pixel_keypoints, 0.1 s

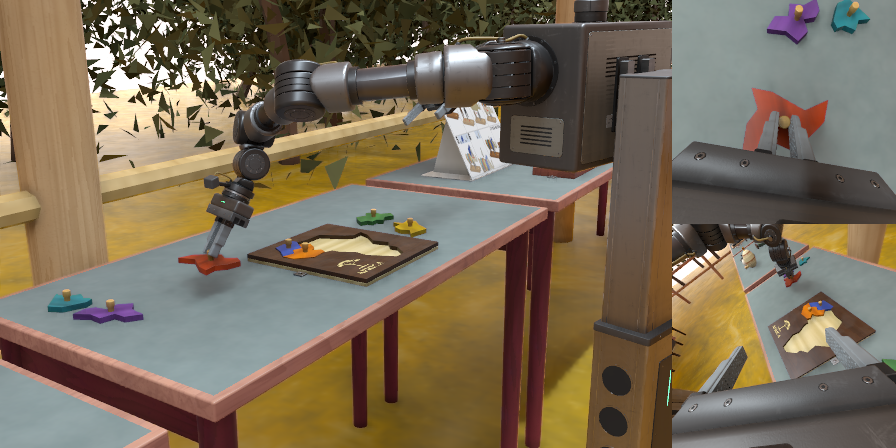R 225 -277 1899, -62 63 -47, -59 2 81, 110. L -272 57 1606, -41 91 -8, -60 -20 78, 16. Base. Camera 558, -2 -97 -26

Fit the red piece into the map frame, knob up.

R611302500 L410454500385525502387528508
